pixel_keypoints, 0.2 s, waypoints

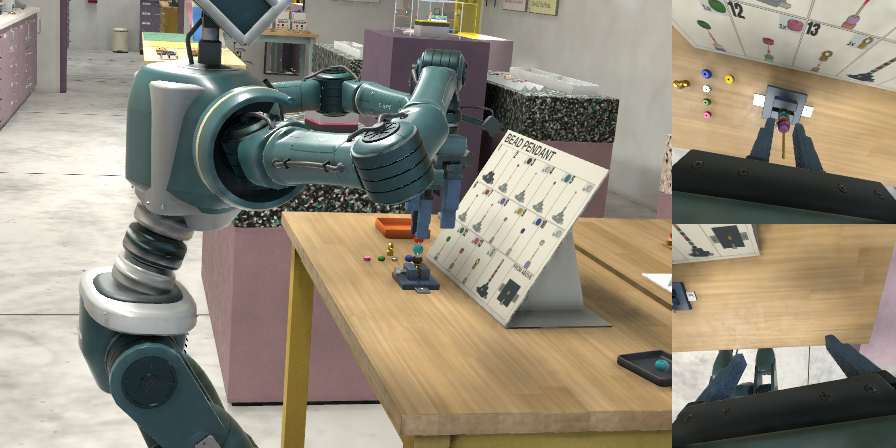R 140 -19 1541, -7 97 22, 36 23 -90, 110. L 151 11 1860, -7 97 23, 20 24 -95, 26. Base. Camera 1383, 6 -97 -23

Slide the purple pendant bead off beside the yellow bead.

R599361500 L588410500585510504580504496 B500500500
